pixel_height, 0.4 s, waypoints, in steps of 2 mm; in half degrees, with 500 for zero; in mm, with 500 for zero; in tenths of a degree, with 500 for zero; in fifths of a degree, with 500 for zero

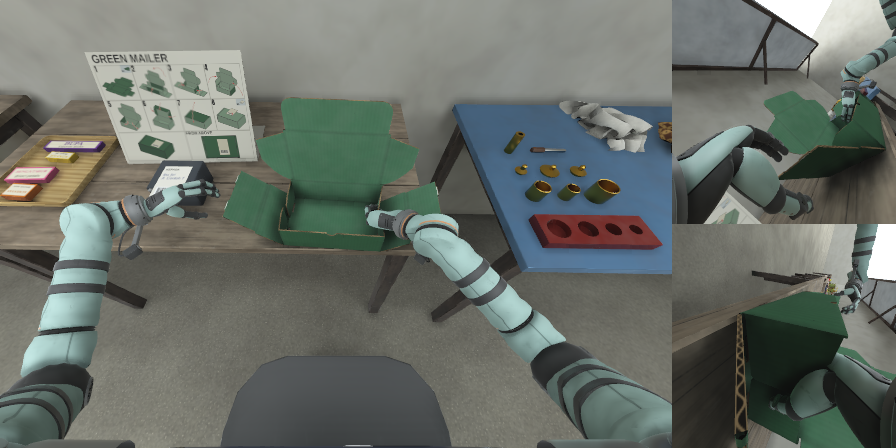R 108 518 387, 7 58 81, -100 0 9, 0, tips 12 32 104, 18 42 105, 2 42 105. L -295 448 354, 61 70 36, -60 71 -36, 55, tips 13 -5 105, 18 -73 105, 3 -74 106. Base. Head 0 48. Camera 1340, 0 83 56, 100 0 0

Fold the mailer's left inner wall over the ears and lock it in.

R376211409498500500500t503526487i498484492m503489493 L220215422501505499499t500500500i500499500m500500499 B499500500 E499500
